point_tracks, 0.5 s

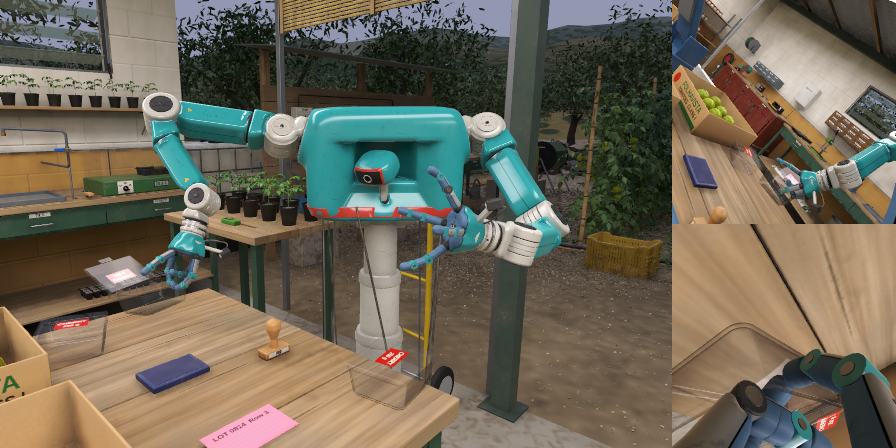R -369 145 1084, -23 94 -24, -43 -32 -85, 60, tips 0 23 88, 9 0 119, 0 96 108, -2 0 117. L 138 -10 833, -95 -22 -22, 25 -96 -15, 126, tips 0 88 113, 88 0 113, 0 -88 113, -88 0 114. Camera 451, 0 -98 -21
0: (190.1, 236.4, 1.113)
1: (186.3, 289.5, 1.118)
2: (161.4, 282.4, 1.050)
3: (0.000, 0.023, 0.088)
4: (0.009, 0.000, 0.119)
5: (0.000, 0.096, 0.108)
6: (-0.002, 0.000, 0.117)
10: (473.4, 231.9, 0.859)
11: (424.8, 177.4, 0.822)
12: (401.9, 256.7, 0.844)
13: (0.000, 0.088, 0.113)
14: (0.088, 0.000, 0.113)
15: (0.000, -0.088, 0.113)
16: (-0.088, 0.000, 0.114)

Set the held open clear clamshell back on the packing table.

0: (190.4, 253.8, 1.121)
1: (186.7, 306.4, 1.126)
2: (161.8, 300.4, 1.058)
4: (-0.008, 0.000, 0.107)
5: (0.000, 0.097, 0.107)
6: (0.010, 0.000, 0.109)
10: (473.5, 232.0, 0.859)
11: (425.0, 177.4, 0.821)
12: (402.0, 256.7, 0.843)
16: (-0.088, 0.000, 0.113)
